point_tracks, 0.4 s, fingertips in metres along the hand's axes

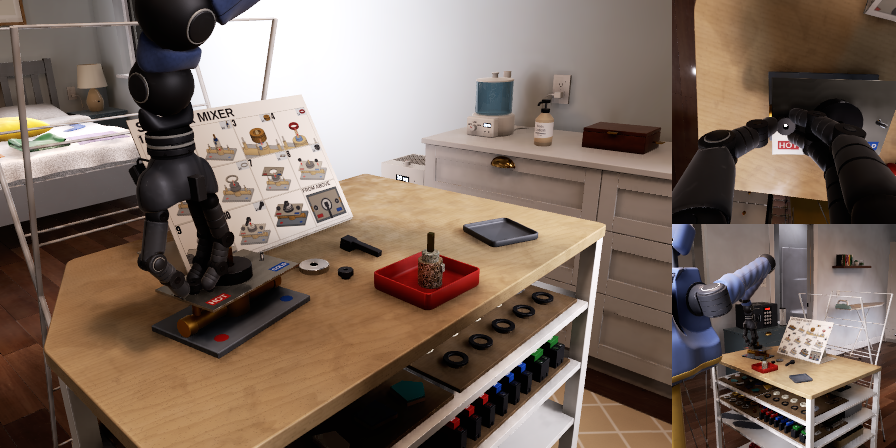R -200 75 797, 5 93 35, 60 -31 74, 12, tips 0 -18 176, 15 16 178, -15 16 178. Camera 420, -4 -94 -33
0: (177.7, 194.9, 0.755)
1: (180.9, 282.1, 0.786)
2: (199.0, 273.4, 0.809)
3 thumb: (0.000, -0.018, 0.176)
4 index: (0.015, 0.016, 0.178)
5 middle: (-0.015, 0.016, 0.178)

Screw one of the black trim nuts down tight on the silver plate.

0: (176.5, 193.9, 0.759)
1: (182.5, 277.5, 0.799)
2: (197.1, 276.4, 0.799)
3 thumb: (0.000, -0.003, 0.171)
4 index: (0.015, 0.004, 0.173)
5 middle: (-0.015, 0.006, 0.174)
